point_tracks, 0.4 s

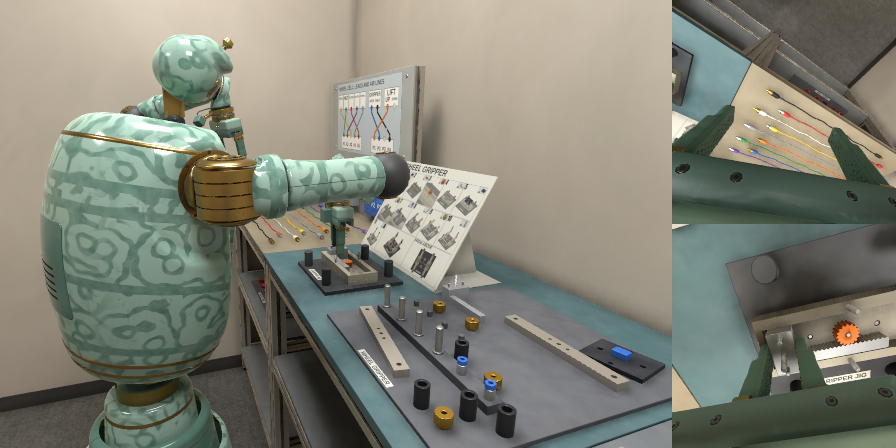R 5 66 1151, 0 97 23, 35 22 -91, 27. L -305 -190 1261, 15 92 36, -65 -18 74, 110. Base. Camera 388, 0 -97 -24
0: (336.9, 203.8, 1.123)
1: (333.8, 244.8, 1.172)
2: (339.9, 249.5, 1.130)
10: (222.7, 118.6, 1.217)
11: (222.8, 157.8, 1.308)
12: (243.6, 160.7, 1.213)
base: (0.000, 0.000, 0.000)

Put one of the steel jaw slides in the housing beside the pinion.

0: (336.8, 204.0, 1.122)
1: (332.8, 244.4, 1.178)
2: (340.9, 250.5, 1.122)
10: (222.5, 118.4, 1.217)
11: (222.6, 157.7, 1.308)
12: (243.4, 160.6, 1.212)
